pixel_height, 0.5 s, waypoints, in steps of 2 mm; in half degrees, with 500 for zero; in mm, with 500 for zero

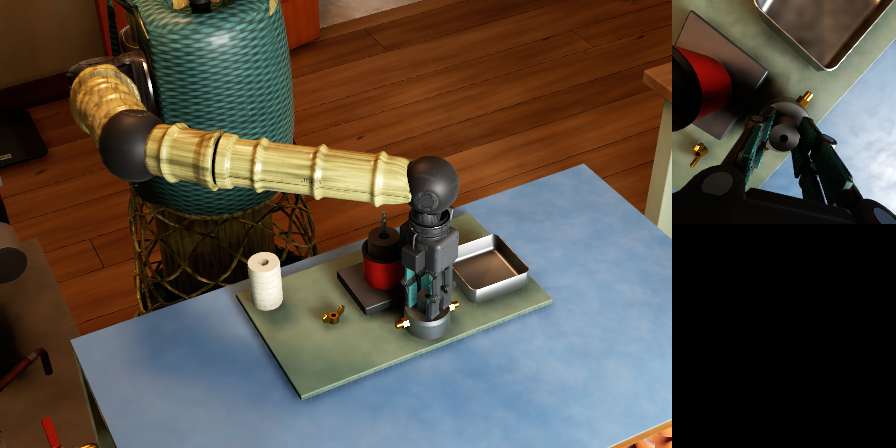R 108 1242 1340, 0 100 1, 73 1 -68, 33. Camera 2171, -2 63 78, 100 3 0

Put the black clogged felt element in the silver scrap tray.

R427297464500500500523
